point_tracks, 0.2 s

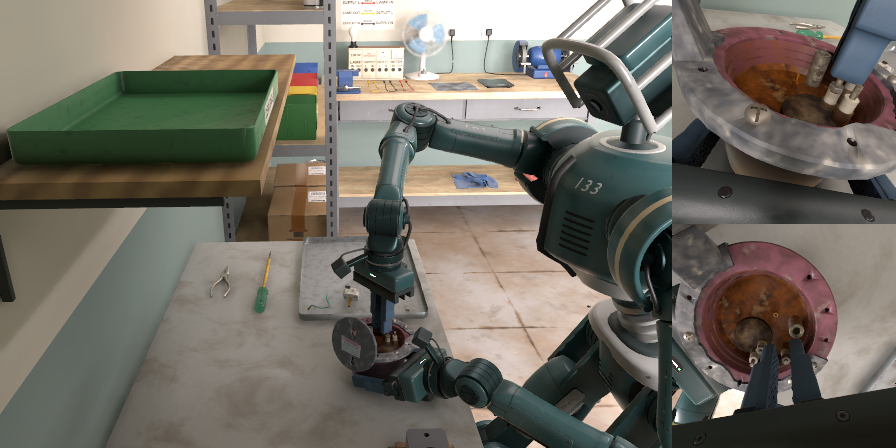R 84 182 1117, 0 92 39, -62 -30 72, 13. L 76 260 1119, -73 3 68, 64 -32 70, 99. Base. Camera 703, -1 -92 -39
0: (382.5, 263.5, 1.070)
1: (386.9, 326.1, 1.105)
2: (374.8, 318.6, 1.128)
10: (431.4, 374.2, 1.037)
11: (395.1, 350.1, 1.160)
12: (356.6, 381.5, 1.077)
base: (0.000, 0.000, 0.000)

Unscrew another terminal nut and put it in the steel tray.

0: (382.9, 263.4, 1.071)
1: (387.5, 325.8, 1.106)
2: (375.3, 318.4, 1.129)
10: (431.3, 374.1, 1.036)
11: (393.2, 351.2, 1.156)
12: (358.1, 380.1, 1.080)
